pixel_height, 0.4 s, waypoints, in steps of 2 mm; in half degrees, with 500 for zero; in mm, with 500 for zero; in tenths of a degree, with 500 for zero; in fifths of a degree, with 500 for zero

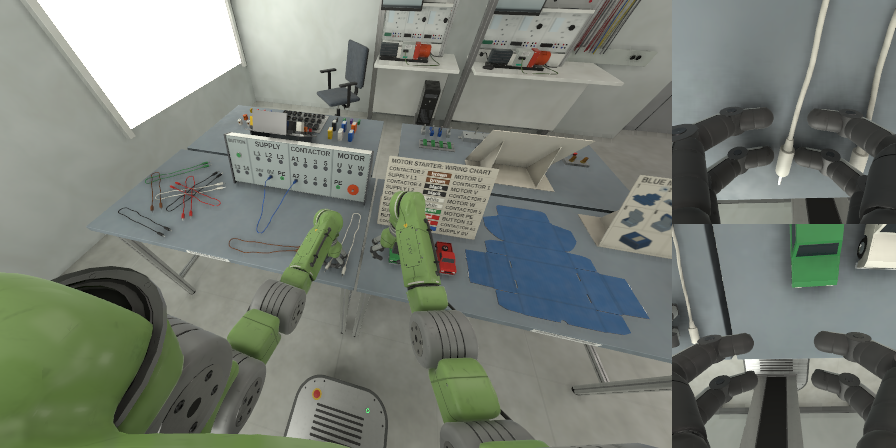R 186 673 410, 0 100 0, 97 0 -23, 46, tips 18 -31 131, 18 31 130, -18 31 131, -18 -31 131. L -26 798 463, 0 100 0, 96 0 -30, 25, tips 19 25 130, 18 -16 131, -18 -16 130, -18 17 130. Base. Head 14 50. Camera 1645, 0 77 64, 100 0 0

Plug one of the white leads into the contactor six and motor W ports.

R388256486t500499499i500500500m500500500r500500500 L329261423500500500485t499493500i500506500m500503500r500495500 B500500500
